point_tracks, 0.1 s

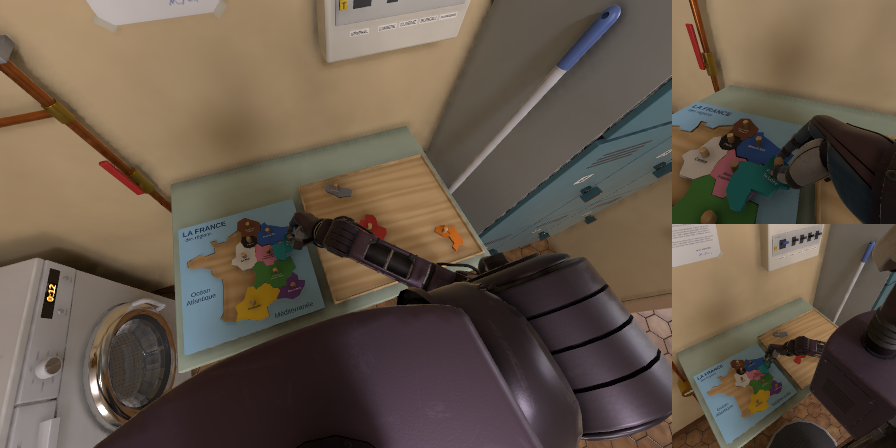R -119 31 652, -56 50 67, -24 -86 44, 2, tips 13 29 105, 13 48 106, 5 38 53, -8 35 47, -18 35 43. Camera 1546, 0 -45 -89
0: (312.2, 210.7, 0.572)
1: (290.2, 238.6, 0.647)
2: (288.8, 231.3, 0.657)
3: (0.013, 0.029, 0.105)
4: (0.013, 0.048, 0.106)
5: (0.005, 0.038, 0.053)
6: (-0.008, 0.035, 0.047)
7: (-0.018, 0.035, 0.043)

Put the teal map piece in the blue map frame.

0: (283.9, 211.9, 0.570)
1: (265.9, 241.9, 0.643)
2: (264.2, 235.3, 0.652)
3: (0.013, 0.039, 0.102)
4: (0.015, 0.037, 0.102)
6: (-0.008, 0.035, 0.048)
7: (-0.018, 0.035, 0.042)
